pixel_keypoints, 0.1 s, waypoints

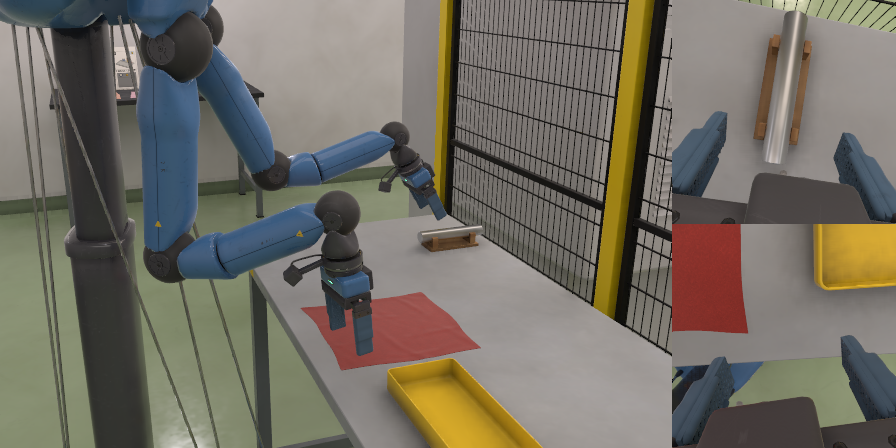R 25 190 1274, 10 93 35, 43 28 -86, 94. L 247 -41 1911, 46 78 42, 32 30 -90, 94. Base. Camera 687, -1 -95 -32

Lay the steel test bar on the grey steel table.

R499560512491633511522671514 L574419501603484501584466501 B501499500
